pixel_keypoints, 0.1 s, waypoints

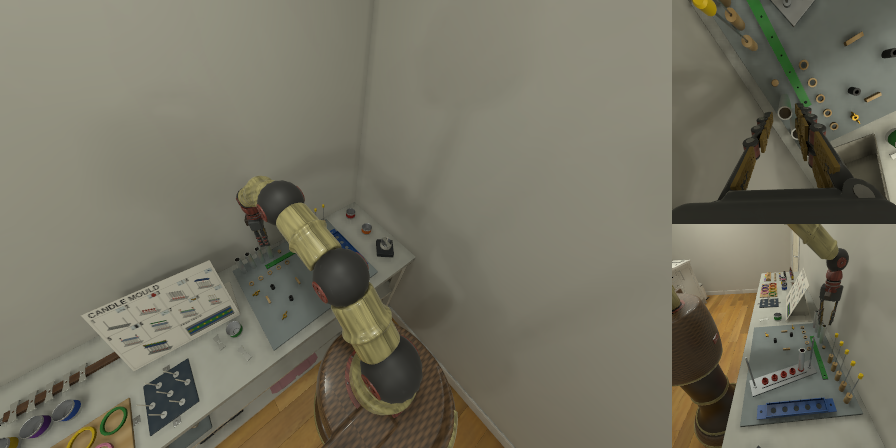R -349 75 1098, 0 65 76, 16 75 -64, 36. Base. Camera 1054, 0 -65 -76

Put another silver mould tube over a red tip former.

R422500509 B500500500
